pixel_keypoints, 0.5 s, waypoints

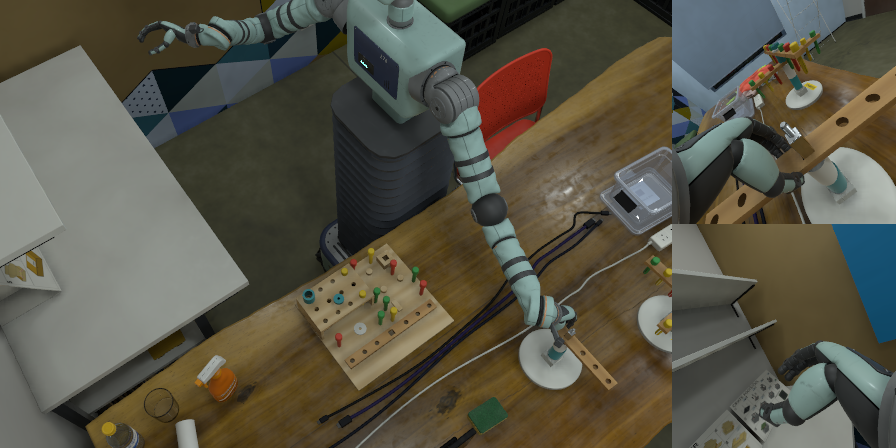R -516 -490 1718, -80 60 -6, -59 -76 28, 42, tips 13 12 104, 18 67 105, 3 67 105. L 603 282 1688, 13 63 77, -83 49 -27, 27, tips 13 -21 104, 18 -60 105, 3 -61 105. Base. Camera 1809, -3 -50 -87

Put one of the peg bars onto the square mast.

R347194500318244499305218501i500500500m500500500 L729619502718660503727651500t501485496i499510498m500504499 B500500500
